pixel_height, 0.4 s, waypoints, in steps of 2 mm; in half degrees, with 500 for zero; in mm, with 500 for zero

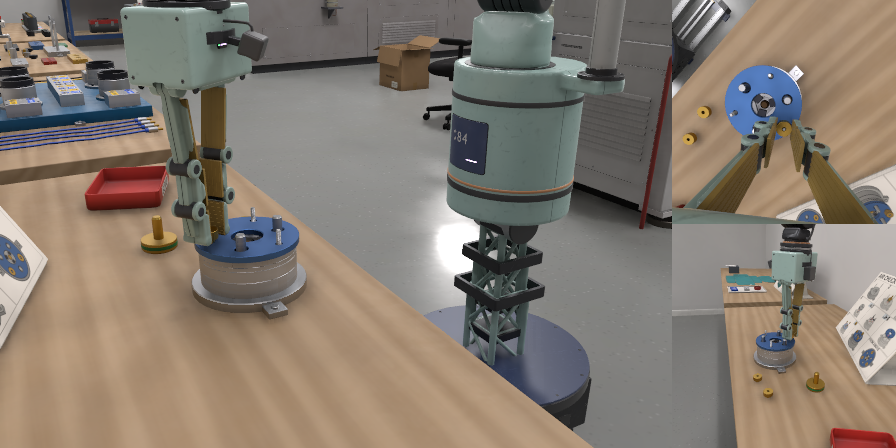R -155 282 722, 0 100 0, -42 0 -91, 24. Camera 1231, 0 37 93, 100 1 0

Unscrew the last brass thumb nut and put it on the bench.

R205218474500425500491
